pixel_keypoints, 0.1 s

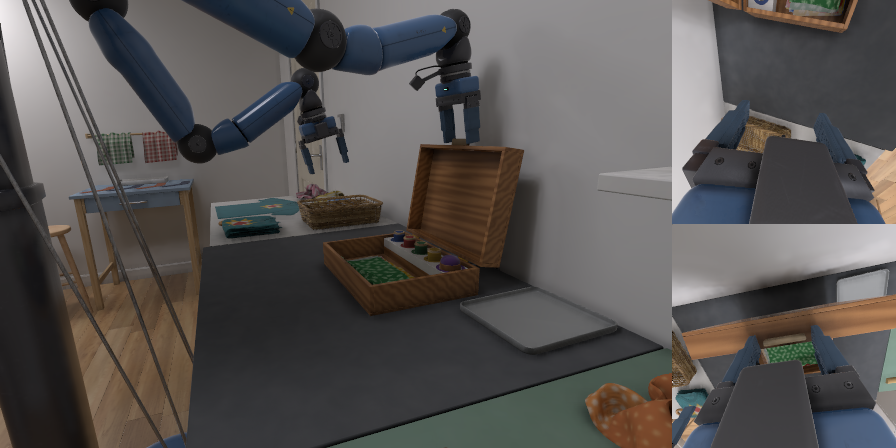R 281 -196 847, 18 94 28, 31 22 -93, 74. L -22 -170 1064, 27 91 30, -91 34 -21, 94. Base. Camera 332, -4 -97 -24

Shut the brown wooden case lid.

R618286500611369496635369503 L479347500 B500500500
